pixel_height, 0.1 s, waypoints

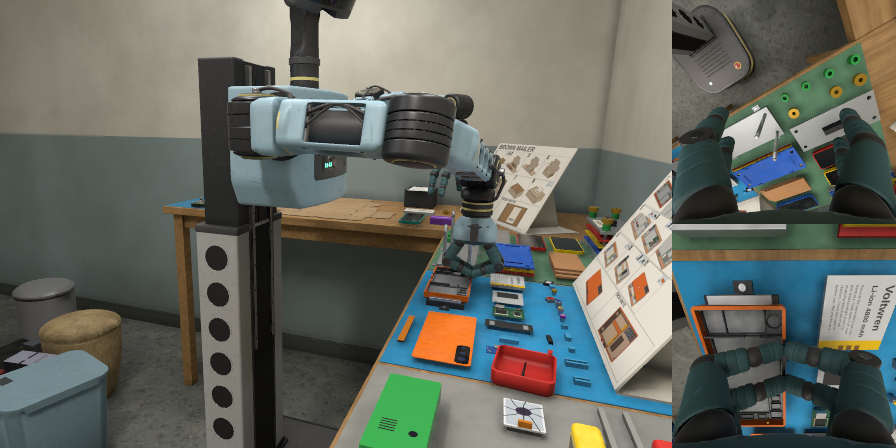R 279 302 880, 0 100 0, 94 0 -33, 0, tips 19 -6 107, 19 6 107, -19 5 107, -19 -5 106. L 320 167 1247, 0 100 0, 76 0 65, 112, tips 19 66 131, 19 -66 131, -19 -66 131, -19 66 131. Base. Camera 321, 0 21 98, 100 -1 0

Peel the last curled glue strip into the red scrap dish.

R471275027500500500501t500511490i500482483m500484484r500515485 L450188154500501499500i500500500m500500500r500500500 B501500500
